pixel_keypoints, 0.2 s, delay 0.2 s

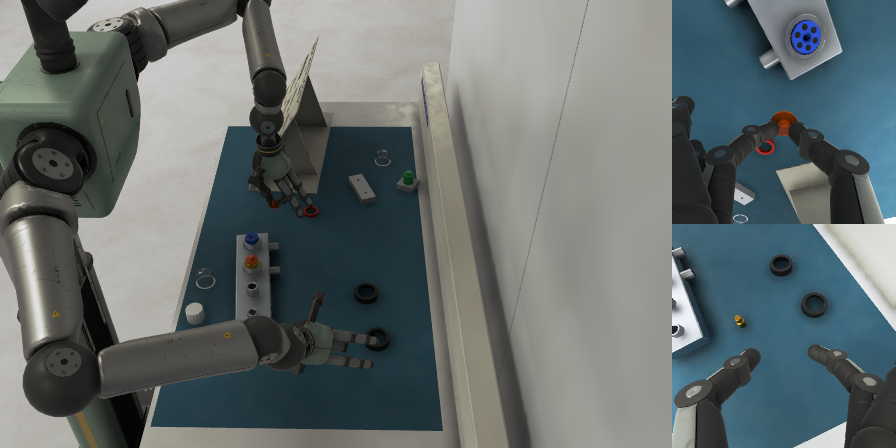R -25 223 1346, 27 9 96, 93 22 -28, 46, tips 0 -32 144, 23 102 129, 0 31 146, -23 102 129. L -152 -63 1696, 1 74 67, -88 -31 36, 7, tips 0 13 145, 23 -87 140, 0 -12 147, -23 -89 140. Base. Camera 2095, -1 -75 -66

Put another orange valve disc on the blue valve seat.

R467674500470661501503676500t500500500i500500500m500501500r500500500 L418423489419479489425483490t500495498i500500500m500507497r500495496
